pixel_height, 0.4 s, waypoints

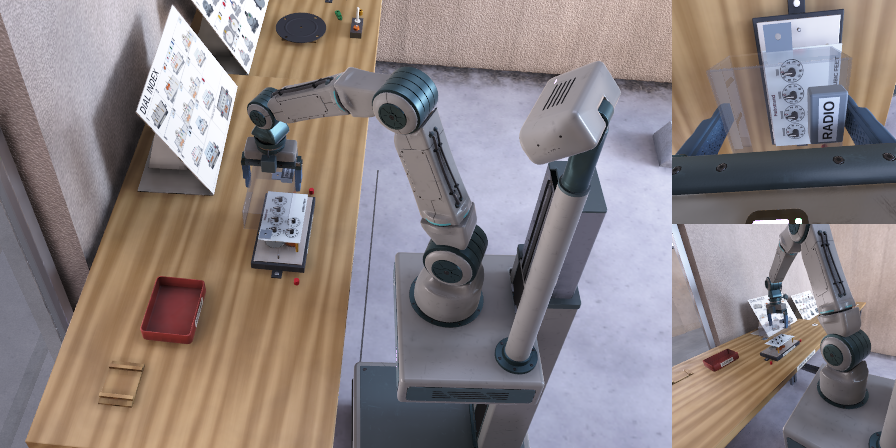R -123 1347 1300, 0 100 0, 100 0 -10, 104. Base. Camera 1489, 1 75 66, 100 -2 0

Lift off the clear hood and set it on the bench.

R236188110500502499494 B500500500
